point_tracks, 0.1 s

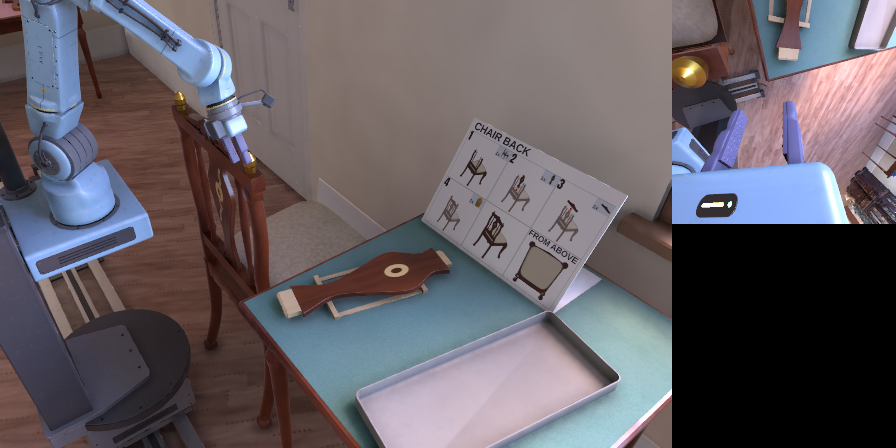R -186 -136 1124, 33 86 40, 61 13 -79, 44. Base. Camera 1645, 0 -78 -62
0: (219.4, 100.7, 1.076)
1: (236.5, 155.8, 1.149)
2: (251.5, 156.9, 1.099)
base: (0.000, 0.000, 0.000)

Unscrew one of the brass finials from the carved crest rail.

0: (210.7, 86.8, 1.104)
1: (226.9, 142.4, 1.174)
2: (246.2, 139.5, 1.132)
